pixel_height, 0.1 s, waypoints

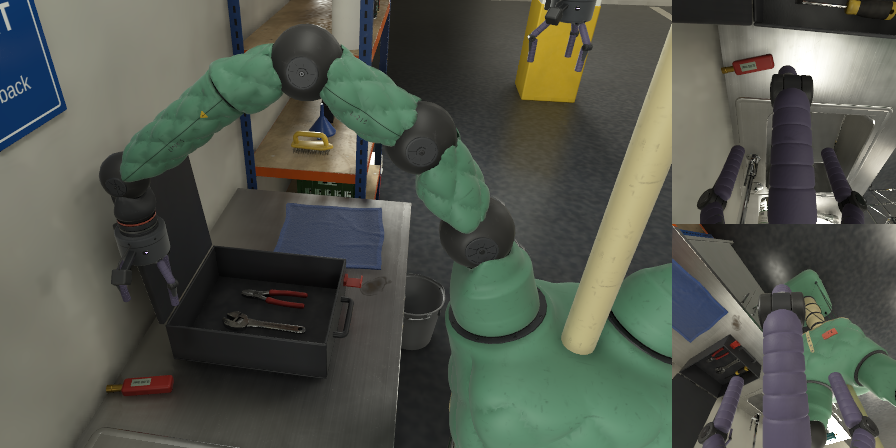R 476 330 1094, 0 100 0, 99 0 -16, 102. L -331 638 713, 1 100 0, 92 -1 39, 92. Camera 927, 0 56 83, 100 0 0

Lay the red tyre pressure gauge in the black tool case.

R557062598 L151308243500492501500
